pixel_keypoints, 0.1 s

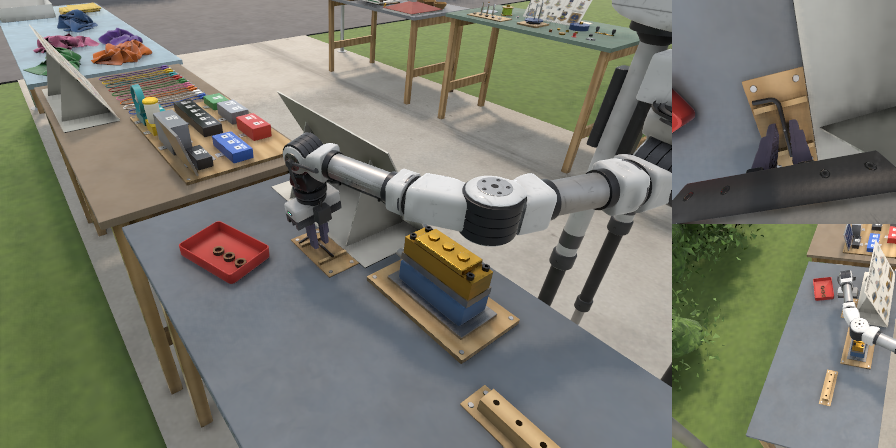R -38 36 1000, 11 77 63, 81 -44 40, 16. Base. Camera 639, 0 -82 -58

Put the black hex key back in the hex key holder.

R475458501475529499490516502 B500500500
